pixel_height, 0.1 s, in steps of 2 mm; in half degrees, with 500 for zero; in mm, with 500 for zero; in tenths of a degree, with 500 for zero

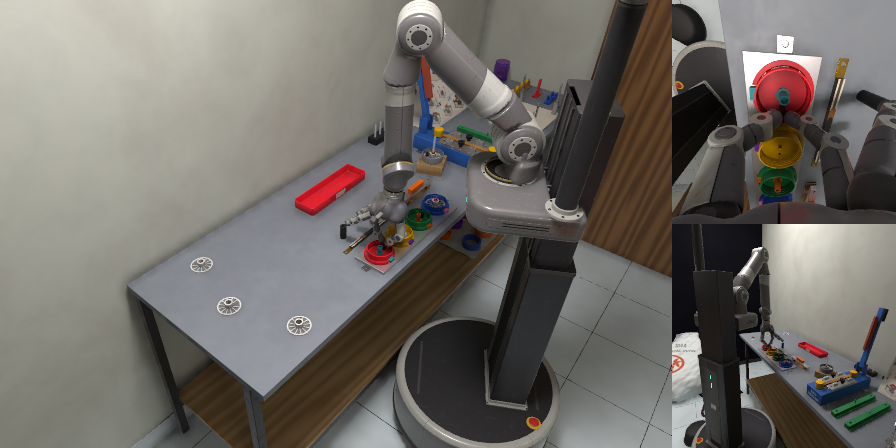R 153 1082 1281, -6 100 6, -77 -9 63, 2, tips 0 -15 176, 30 123 158, 0 10 178, -30 125 157. Base. Camera 1949, 0 62 78, 100 0 0

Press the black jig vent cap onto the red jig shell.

R384238433500500500498t500505500i500501499m500497500r500500500 B500500500
